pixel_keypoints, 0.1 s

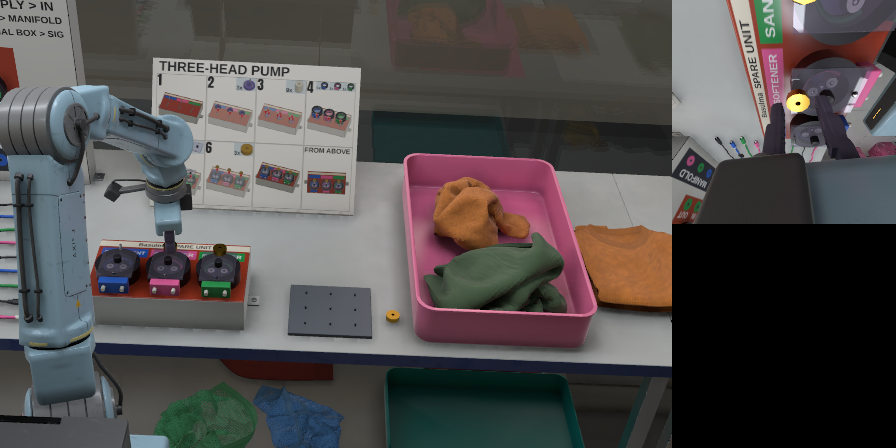R -296 16 1670, -5 79 61, 18 61 -77, 32. Camera 1177, 5 -79 -61

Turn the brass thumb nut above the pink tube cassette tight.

R325430499322502496337525501
